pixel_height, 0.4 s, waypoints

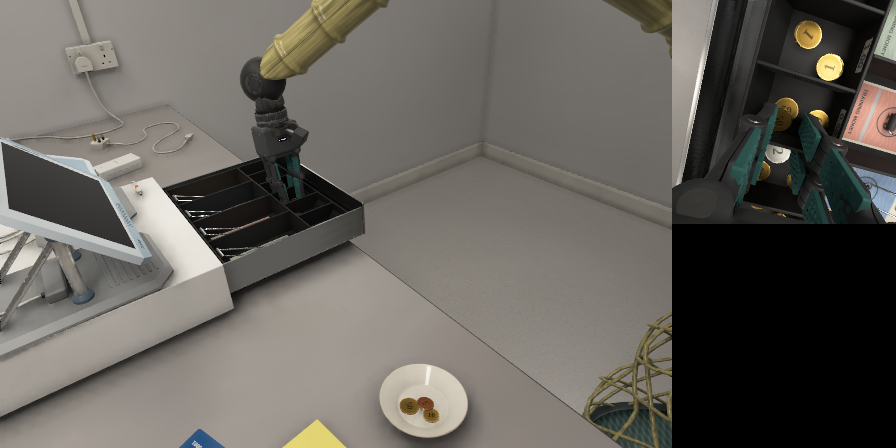R -136 457 871, 9 99 -11, -83 1 -55, 24. Camera 527, -4 53 85, 100 8 0

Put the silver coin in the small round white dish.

R287189074500500500497
